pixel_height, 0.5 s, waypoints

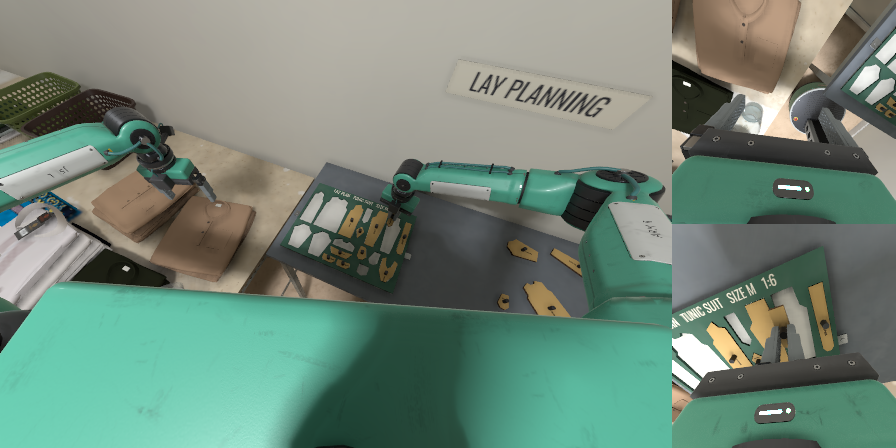R 204 673 439, 1 100 1, 82 0 -57, 11. L -406 497 392, 0 100 0, 100 0 -7, 110. Base. Camera 746, 0 86 52, 100 0 0

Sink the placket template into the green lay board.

R368209052500497500489 L190195249 B500500500
